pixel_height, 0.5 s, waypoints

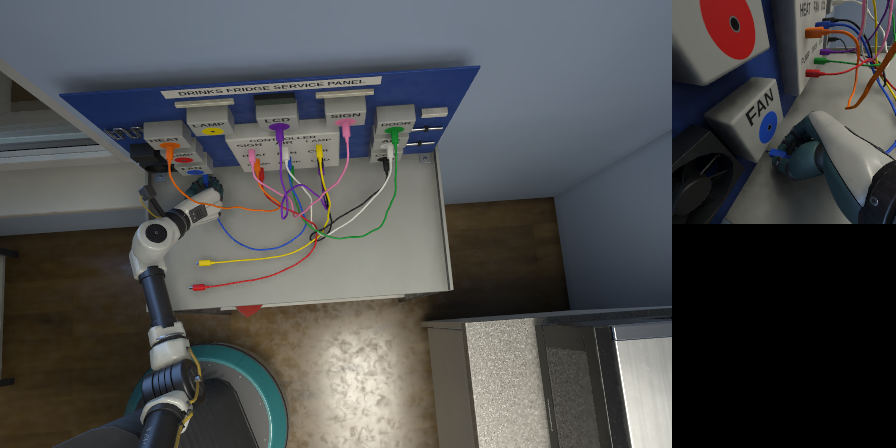R -311 1257 328, -14 73 68, 98 0 20, 1, tips 17 35 125, 16 58 125, 6 44 73, -10 40 64, -21 39 58. Base. Camera 1270, 0 98 18, 100 0 0

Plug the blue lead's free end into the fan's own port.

R205180014500500500499t500520492i503483493m500500494r500500494l500500495 B500500500
